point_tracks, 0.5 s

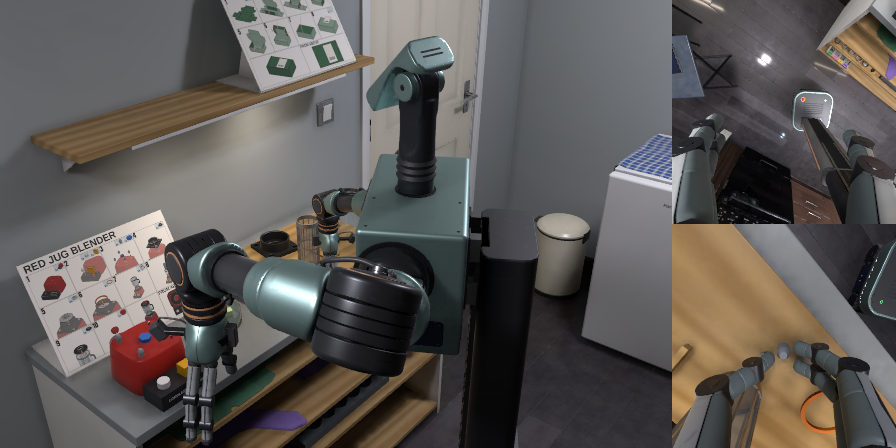R -20 149 2160, 2 89 46, 12 45 -88, 20, tips 0 -19 145, 12 18 146, -12 18 146. L -177 256 1058, 2 89 46, 17 -46 87, 126, tips 0 75 145, 12 -74 147, -12 -74 147. Base. Camera 1158, -2 -89 -46
0: (327.6, 237.3, 2.106)
1: (327.7, 269.2, 2.178)
2: (329.2, 275.9, 2.143)
3: (0.000, -0.019, 0.145)
4: (0.012, 0.018, 0.146)
5: (-0.012, 0.018, 0.146)
10: (206.6, 329.8, 1.003)
11: (229.8, 365.3, 1.122)
12: (198.0, 431.7, 0.995)
13: (0.000, 0.075, 0.145)
14: (0.012, -0.074, 0.147)
15: (-0.012, -0.074, 0.147)
base: (0.000, 0.000, 0.000)

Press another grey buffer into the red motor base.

0: (327.6, 237.3, 2.106)
1: (328.0, 270.5, 2.171)
2: (328.9, 274.6, 2.150)
3: (0.000, -0.011, 0.145)
4: (0.012, 0.009, 0.146)
5: (-0.012, 0.009, 0.146)
10: (206.6, 329.9, 1.003)
11: (229.7, 365.4, 1.122)
12: (198.0, 431.8, 0.994)
